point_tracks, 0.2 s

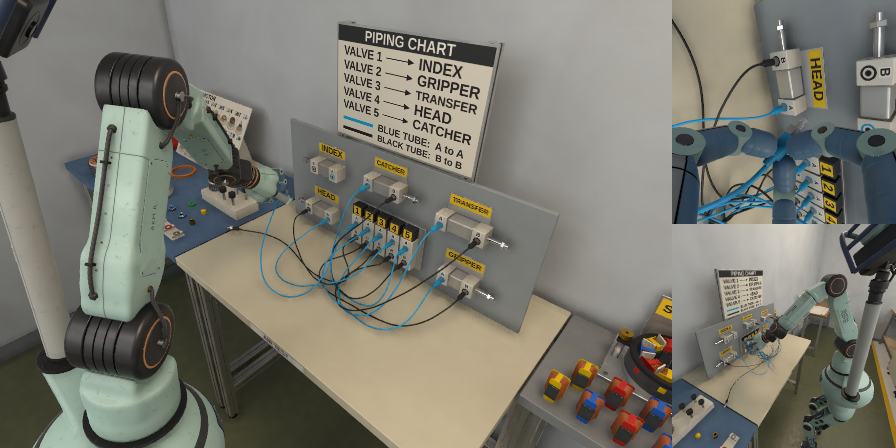R -146 -83 1187, 44 21 88, 84 -43 -32, 10, tips 0 -15 132, 10 5 131, -11 7 132. Base. Camera 799, 0 -84 -55
0: (257.3, 180.9, 1.082)
1: (278.6, 195.9, 1.192)
2: (287.2, 191.1, 1.183)
3: (0.000, -0.015, 0.132)
4: (0.010, 0.005, 0.131)
5: (-0.011, 0.007, 0.132)
base: (0.000, 0.000, 0.000)

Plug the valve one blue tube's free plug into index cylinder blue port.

0: (269.1, 172.0, 1.081)
1: (292.6, 188.8, 1.185)
2: (298.5, 186.2, 1.177)
3: (0.000, -0.011, 0.130)
4: (0.011, 0.006, 0.132)
5: (-0.008, 0.003, 0.129)
